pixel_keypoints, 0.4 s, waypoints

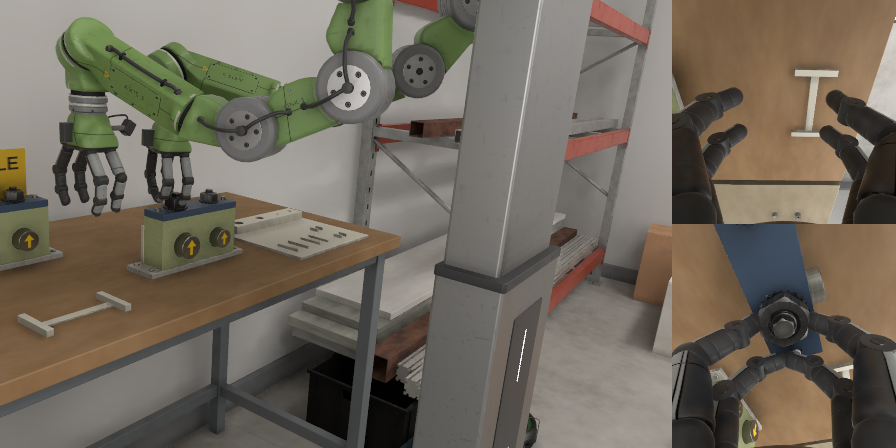R -335 -52 1218, -10 97 24, 64 25 -73, 33, tips 18 -24 146, 18 25 146, -18 6 141, -18 -5 141. L -419 -39 1046, -8 96 25, 82 21 -53, 70, tips 18 43 146, 18 -43 146, -18 -43 146, -18 43 147. Base. Camera 426, 9 -96 -25

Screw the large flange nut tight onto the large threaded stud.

R334367510337453510327459513t500516495i500476492m500497499r500503499 L254359500272472498239457501t500500500m500500500r500501500 B500500500
